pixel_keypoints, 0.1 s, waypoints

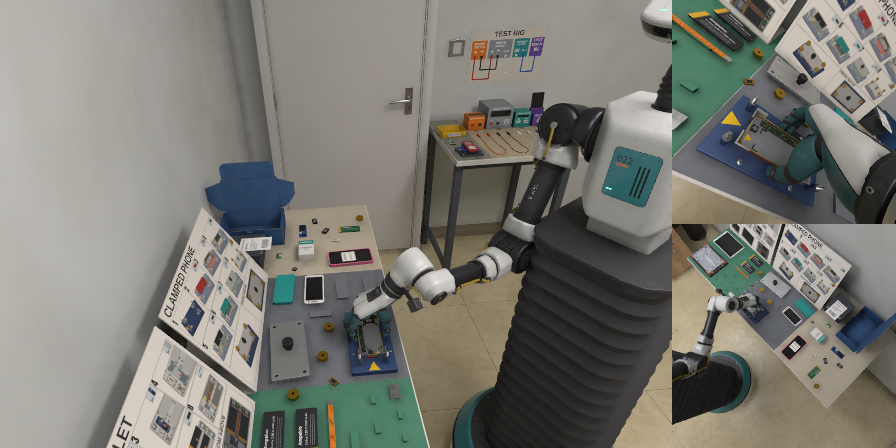R 83 278 1055, 3 85 53, -100 7 -5, 62, tips 16 7 125, 24 84 125, 6 84 125, -10 42 56, -22 42 51. Base. Camera 839, -4 -84 -54

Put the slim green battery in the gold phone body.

R532609499549660500514664499t500499500i500502500m500502500r501499501l500500503 B500500500
